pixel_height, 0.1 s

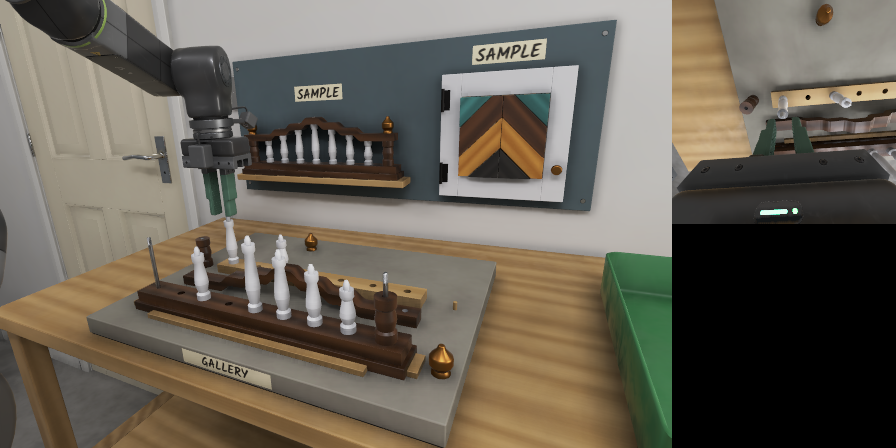R -206 174 690, 0 100 -1, 90 0 -44, 22. Camera 327, -1 30 96, 100 5 0

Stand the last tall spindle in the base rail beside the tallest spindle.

R226212142501500500500
